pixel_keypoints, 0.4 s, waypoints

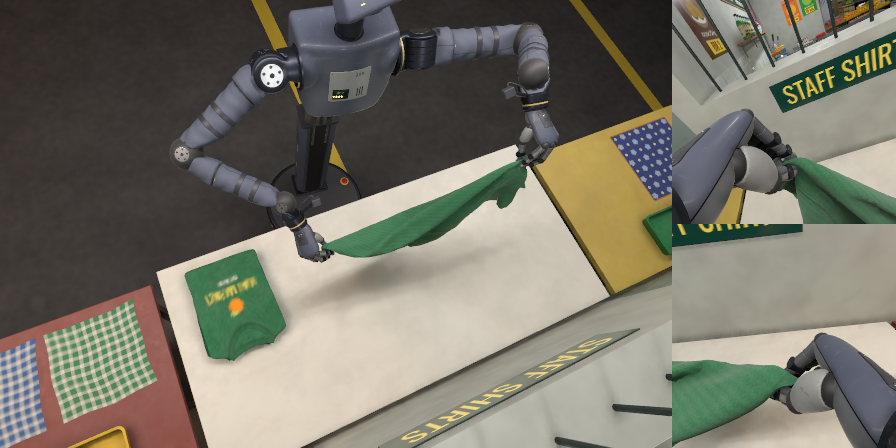R -21 90 1338, 59 31 74, 5 91 -42, 0, tips 16 37 126, 21 50 126, 7 48 126, -13 47 121, -28 49 109. L 496 -163 1110, -17 68 71, -54 -67 52, 0, tips 15 -35 125, 22 -50 126, 2 -49 126, -13 -47 122, -27 -49 109. Base. Camera 1584, 11 -35 -93

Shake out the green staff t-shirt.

R459512458482522467484536463t503538480i497478490m498488493r500501500l500501500 L710359560681406557686414557t504463481i496522489m503512494r500500500l500500500 B500500500
